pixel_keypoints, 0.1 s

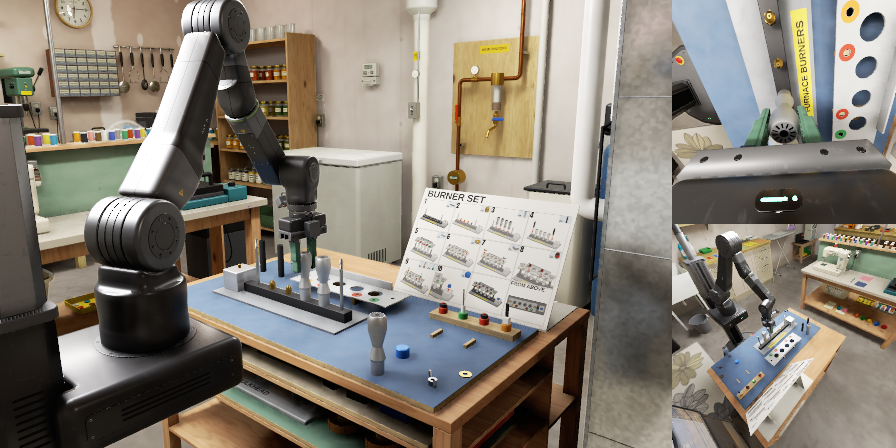R -76 99 1346, 2 97 22, 72 -17 67, 35. Base. Camera 524, -2 -97 -22

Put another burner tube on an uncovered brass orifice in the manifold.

R466487500457565497478556503
